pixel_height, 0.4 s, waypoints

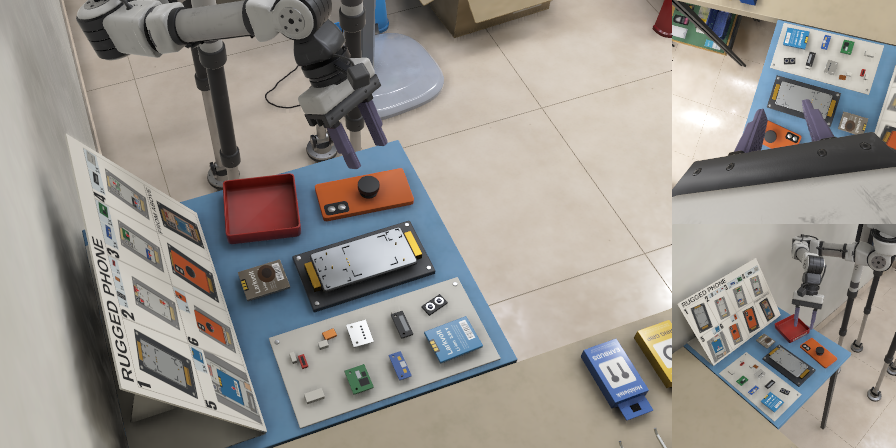R 24 903 795, 38 85 -37, -67 -2 -75, 50. Camera 1126, -2 81 59, 100 2 0

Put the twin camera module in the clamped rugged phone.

R430242145517520511500
